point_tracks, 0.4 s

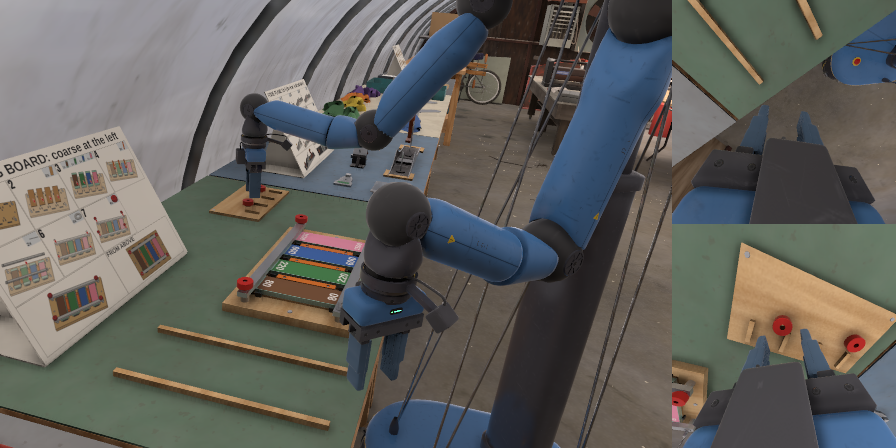R -227 -92 1419, -8 92 38, -31 -39 87, 46. L 49 194 683, -10 92 37, 87 -10 49, 42. Base. Camera 530, 9 -92 -38
0: (252.9, 146.3, 1.373)
1: (254.0, 193.3, 1.391)
2: (249.9, 185.2, 1.448)
10: (384.9, 291.1, 0.639)
11: (391.4, 365.1, 0.699)
12: (352.0, 376.4, 0.668)
base: (0.000, 0.000, 0.000)

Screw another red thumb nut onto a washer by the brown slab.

0: (251.1, 146.8, 1.372)
1: (252.0, 193.8, 1.389)
2: (248.1, 185.6, 1.447)
10: (384.9, 291.1, 0.639)
11: (391.4, 365.2, 0.699)
12: (352.0, 376.5, 0.668)
